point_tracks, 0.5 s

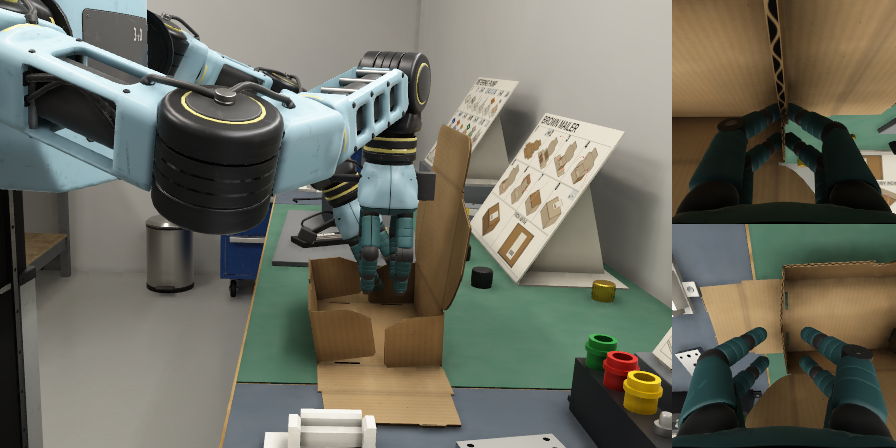R 54 60 838, -4 97 22, -1 -22 98, 34, tips 19 -25 131, 19 25 131, -19 26 131, -19 -25 131. L 78 79 1077, 45 87 20, -1 -22 97, 0, tips 19 5 130, 19 -7 131, -19 -6 130, -19 6 130. Base. Camera 357, 4 -97 -22
0: (387.4, 172.1, 0.811)
1: (383.0, 281.3, 0.811)
2: (379.8, 267.7, 0.864)
3: (0.019, -0.025, 0.131)
4: (0.019, 0.025, 0.131)
5: (-0.019, 0.026, 0.131)
6: (-0.019, -0.025, 0.131)
10: (351.4, 205.7, 1.053)
11: (386.5, 274.0, 1.087)
12: (387.5, 277.9, 1.068)
13: (0.019, 0.005, 0.130)
14: (0.019, -0.007, 0.131)
15: (-0.019, -0.006, 0.130)
16: (-0.019, 0.006, 0.130)
base: (0.000, 0.000, 0.000)

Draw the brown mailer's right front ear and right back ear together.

0: (388.6, 176.6, 0.802)
1: (391.9, 287.3, 0.803)
2: (372.9, 271.9, 0.856)
3: (0.019, -0.027, 0.131)
4: (0.019, 0.027, 0.131)
5: (-0.019, 0.028, 0.131)
6: (-0.019, -0.027, 0.131)
10: (351.8, 207.1, 1.054)
11: (386.6, 275.3, 1.089)
12: (387.6, 279.3, 1.069)
13: (0.019, -0.023, 0.111)
14: (0.019, 0.032, 0.097)
15: (-0.019, 0.031, 0.101)
16: (-0.019, -0.031, 0.098)
